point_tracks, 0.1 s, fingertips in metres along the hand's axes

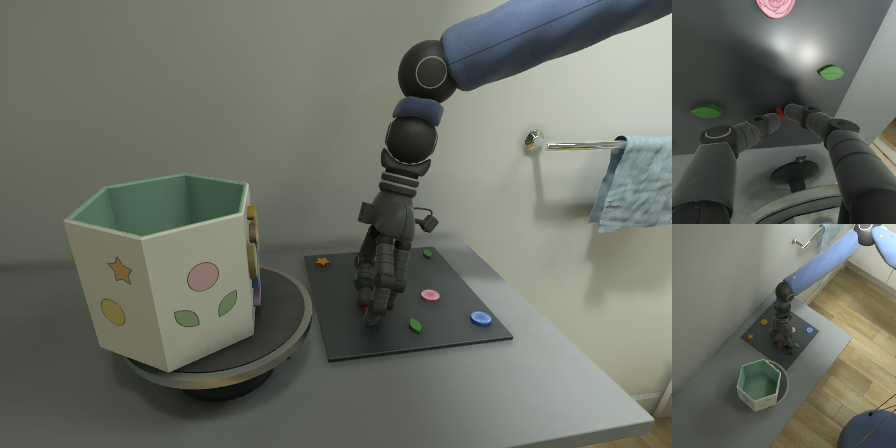R 53 122 636, -24 96 15, 26 21 -94, 28, tips 0 -17 176, 15 10 178, -15 58 178. Camera 408, 2 -91 -42
0: (386.1, 227.3, 0.618)
1: (362.5, 292.2, 0.658)
2: (372.4, 303.7, 0.613)
3 thumb: (0.000, -0.017, 0.176)
4 index: (0.015, 0.010, 0.178)
5 middle: (-0.015, 0.058, 0.178)

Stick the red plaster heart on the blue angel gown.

0: (386.1, 227.7, 0.618)
1: (361.6, 291.6, 0.663)
2: (373.2, 305.3, 0.609)
3 thumb: (0.000, -0.025, 0.179)
4 index: (0.015, 0.011, 0.178)
